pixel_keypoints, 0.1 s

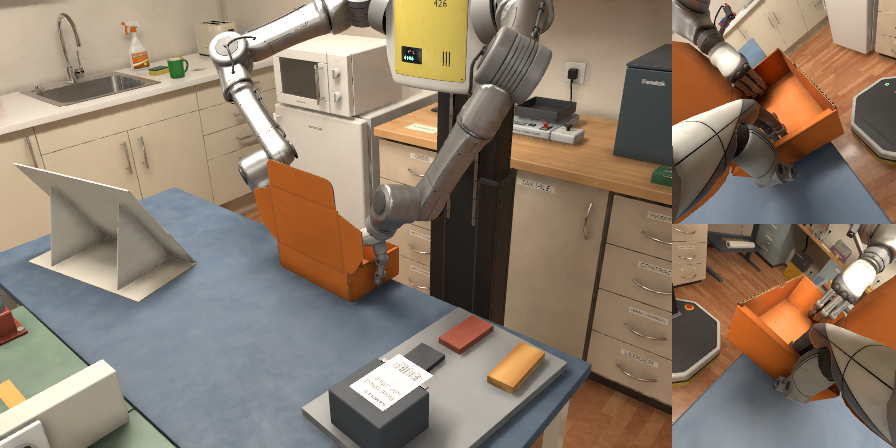R -97 70 1506, 0 88 48, 80 29 -53, 3, tips 17 40 133, 24 61 133, 7 59 135, -11 56 130. L 76 119 1352, 12 91 39, 71 20 -67, 37, tips 15 -26 133, 25 -79 135, 6 -81 135, -11 -80 131. Base. Camera 1592, -6 -89 -45

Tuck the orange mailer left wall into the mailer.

R459482504458543503463545506t504531486i498487495m500489494r500497499 L527506500541582502524573498t500497500i500504500m500503500r500501500 B500500500
